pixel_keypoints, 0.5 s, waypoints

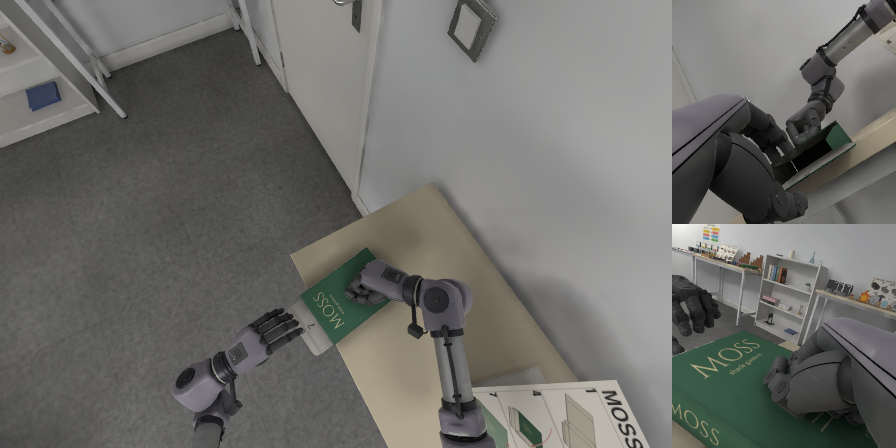R 41 162 764, -50 44 75, -71 -71 -6, 0, tips 34 66 102, 22 42 64, 5 40 64, -11 38 59, -27 36 54. L -100 245 738, 73 -25 64, -43 57 70, 40, tips 15 -19 124, 23 -74 126, 5 -74 125, -13 -75 122, -34 -75 110. Base. Head -8 69. Camera 792, 0 -36 -93

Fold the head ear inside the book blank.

R547580510520609508514600508t497498502i500500500m500500500r500499501l500501500 L402701512445664512452651520t500499500i500501500m500501500r500501500l500500500 B500500500
